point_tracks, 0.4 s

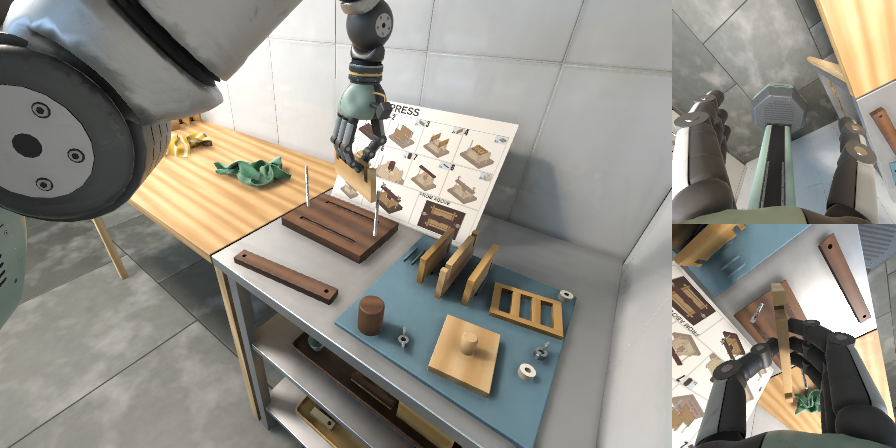R 45 -129 662, -4 84 54, -91 19 -37, 6, tips 0 -13 144, 23 11 146, 0 11 146, -23 11 146. L -499 -80 649, -1 83 55, 97 -12 19, 126, tips 0 76 145, 23 -74 147, 0 -74 147, -23 -74 147. Base. Camera 483, 0 -83 -55
0: (362.7, 96.1, 0.598)
1: (363.2, 158.0, 0.667)
2: (351.7, 159.5, 0.657)
3: (0.000, -0.013, 0.144)
4: (0.023, 0.011, 0.146)
5: (0.000, 0.011, 0.146)
6: (-0.023, 0.011, 0.146)
10: (53.3, 121.5, 0.582)
11: (122.3, 179.2, 0.662)
12: (39.2, 186.2, 0.635)
13: (0.000, 0.076, 0.145)
14: (0.023, -0.074, 0.147)
15: (0.000, -0.074, 0.147)
16: (-0.023, -0.074, 0.147)
base: (0.000, 0.000, 0.000)

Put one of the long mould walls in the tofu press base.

0: (337.0, 104.7, 0.632)
1: (337.6, 162.7, 0.700)
2: (331.4, 165.1, 0.687)
3: (0.000, 0.007, 0.134)
4: (0.023, -0.001, 0.141)
5: (0.000, -0.002, 0.141)
6: (-0.023, -0.002, 0.141)
10: (53.1, 121.5, 0.582)
11: (122.3, 179.2, 0.662)
12: (39.2, 186.3, 0.635)
